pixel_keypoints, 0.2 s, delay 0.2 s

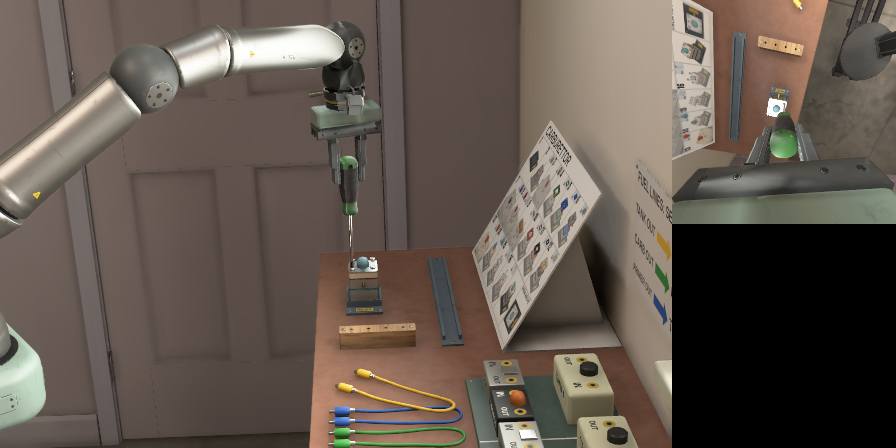R 21 -84 1906, 5 93 35, -96 14 -23, 32. Base. Camera 845, -5 -93 -35

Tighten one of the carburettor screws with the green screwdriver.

R507325501521430491500424511 B500500500
